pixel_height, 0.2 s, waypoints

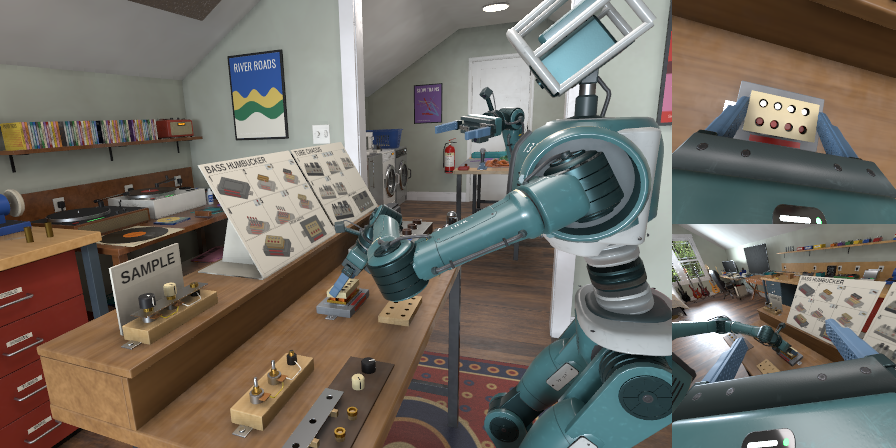R 315 44 1194, -89 13 -43, -45 -13 88, 110. L -2 402 1038, -52 82 24, 39 -2 92, 92. Base. Camera 458, -1 23 97, 100 5 0

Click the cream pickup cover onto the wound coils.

R453131414 L342285049500500504490 B500500500
